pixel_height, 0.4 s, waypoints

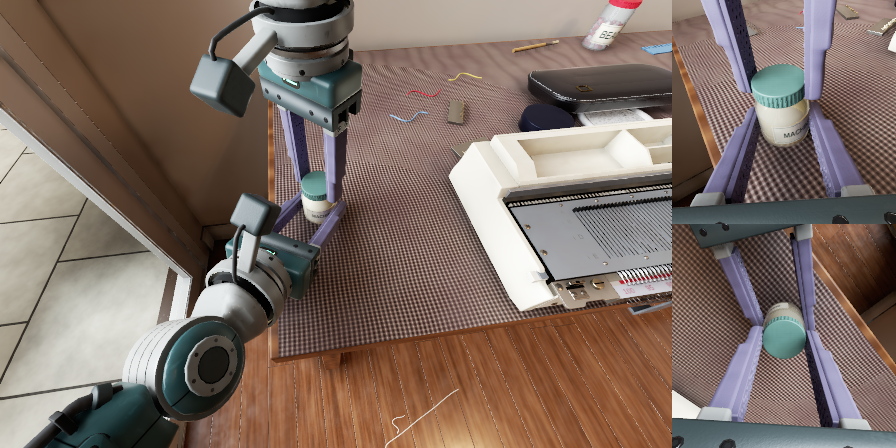R -21 239 222, 1 100 0, -78 1 63, 39. L -21 284 223, 35 35 87, 93 0 -37, 43. Camera 298, 0 83 56, 100 0 0

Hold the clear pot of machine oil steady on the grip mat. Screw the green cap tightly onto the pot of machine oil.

R316181059501605500490 L319204015500500501490
